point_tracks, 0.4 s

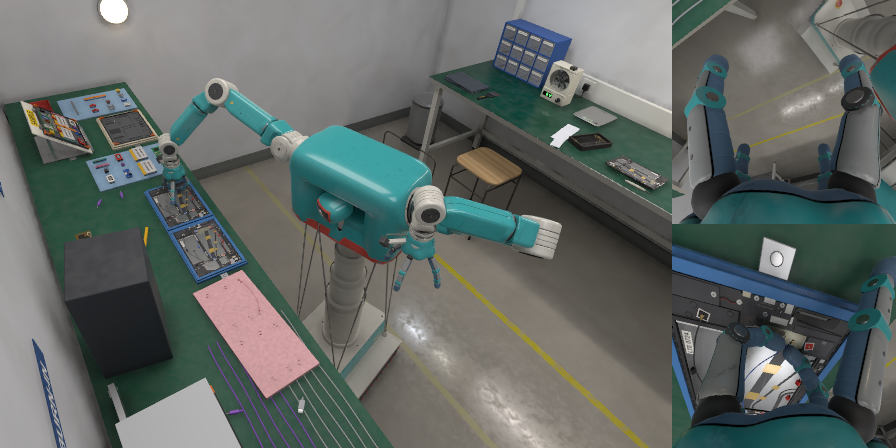R -642 -137 1833, -8 74 67, 99 -1 13, 2, tips 0 -8 111, 93 0 111, 0 8 111, -96 0 109. L 193 117 1150, -7 74 67, -80 -44 41, 126, tips 0 73 123, 73 0 123, 0 -73 123, -73 0 123. Base. Camera 1181, 7 -74 -67
0: (171.5, 164.8, 1.753)
1: (173.5, 189.3, 1.832)
2: (179.2, 189.3, 1.834)
3: (0.000, -0.008, 0.111)
4: (0.093, 0.000, 0.111)
5: (0.000, 0.008, 0.111)
6: (-0.096, 0.000, 0.109)
10: (420.0, 234.9, 1.070)
11: (386.5, 255.4, 1.180)
12: (436.4, 283.3, 1.120)
13: (0.000, 0.073, 0.123)
14: (0.073, 0.000, 0.123)
15: (0.000, -0.073, 0.123)
16: (-0.073, 0.000, 0.123)
base: (0.000, 0.000, 0.000)

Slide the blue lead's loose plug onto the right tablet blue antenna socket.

0: (171.7, 165.4, 1.755)
1: (174.1, 189.9, 1.834)
2: (179.2, 189.8, 1.837)
3: (0.000, -0.004, 0.112)
4: (0.096, 0.000, 0.108)
5: (0.000, 0.004, 0.112)
10: (419.8, 234.8, 1.070)
11: (386.4, 255.3, 1.180)
12: (436.2, 283.2, 1.120)
